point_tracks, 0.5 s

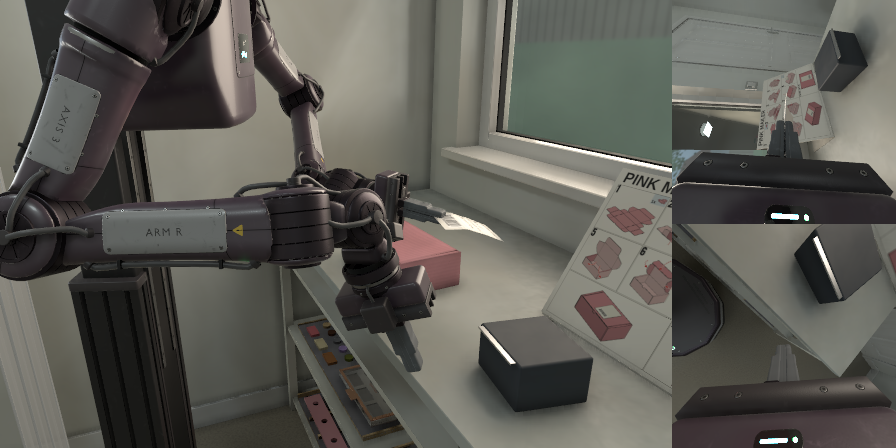R 98 175 642, 39 87 30, 87 -24 -44, 0. L 179 -14 879, 82 26 -52, -6 92 38, 0. Base. Camera 477, -3 -95 -32
0: (377.0, 281.2, 0.606)
1: (404.1, 359.8, 0.646)
2: (418.6, 357.9, 0.638)
10: (377.7, 198.8, 0.941)
11: (435.5, 220.2, 0.883)
12: (437.0, 209.5, 0.875)
base: (0.000, 0.000, 0.000)

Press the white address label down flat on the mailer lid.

0: (377.2, 281.8, 0.605)
1: (404.3, 360.5, 0.646)
2: (418.9, 358.6, 0.637)
10: (377.9, 199.0, 0.940)
11: (435.7, 220.5, 0.882)
12: (437.2, 209.7, 0.875)
base: (-0.005, 0.006, 0.110)
